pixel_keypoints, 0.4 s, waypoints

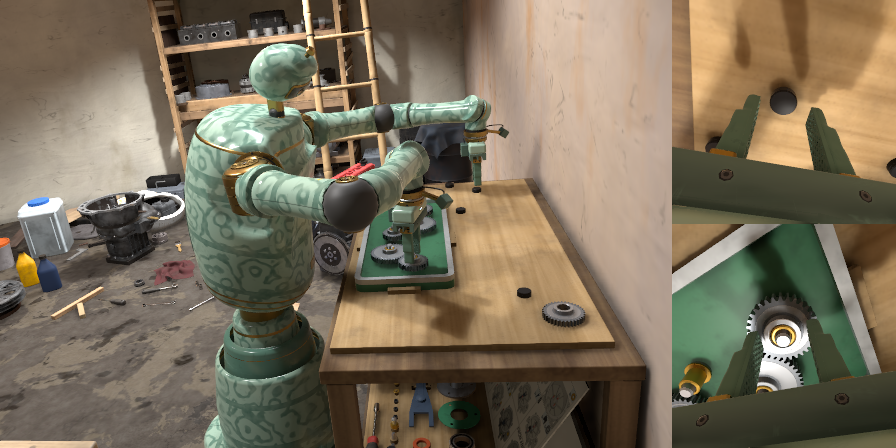R 170 64 1290, 10 93 36, -38 38 -85, 42. L 429 -137 1765, 12 92 36, -13 38 -92, 44. Base. Camera 617, -11 -93 -36

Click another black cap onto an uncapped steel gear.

R591465471600533473590553466 L638387505640446516639443495 B500500500
